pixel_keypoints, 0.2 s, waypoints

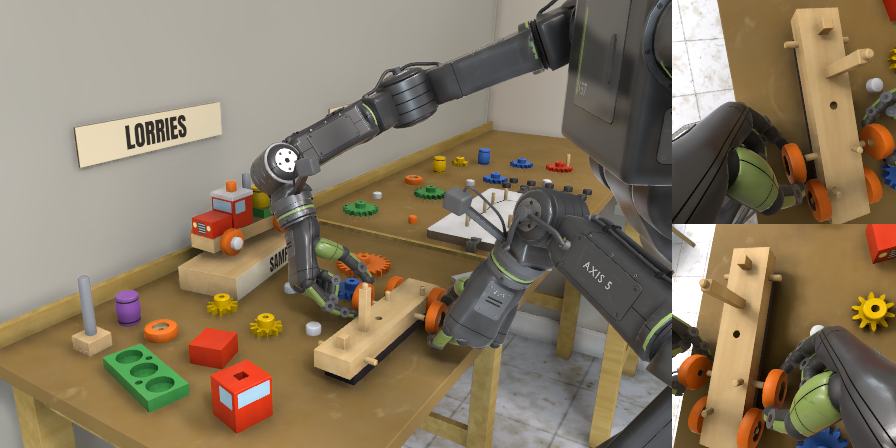R 31 104 916, 82 55 19, -44 80 -40, 26, tips 15 19 124, 15 74 125, 6 45 63, -10 42 56, -22 42 51. L 142 129 849, -23 27 94, 39 -86 34, 25, tips 16 -18 125, 16 -73 125, 6 -45 63, -10 -43 56, -22 -42 51. Base. Camera 1244, 1 -94 -34

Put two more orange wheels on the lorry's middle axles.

R452537501524590498516617504t501512498i501488498m500500500r500500500l500500500 L642619501607624498600654504t501488498i500511498r500500500l500500500 B500500500
